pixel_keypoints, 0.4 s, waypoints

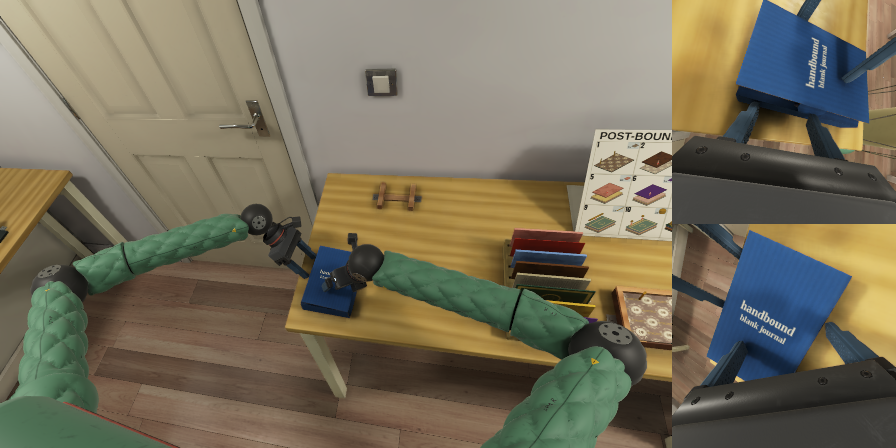R 24 160 1208, -23 33 92, 90 -28 33, 110. L -82 121 1271, 66 64 39, -26 68 -68, 66. Base. Camera 1098, -16 -60 -79

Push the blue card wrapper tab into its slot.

R519569500487594500528572500 L446519493469575497476543500 B500500500
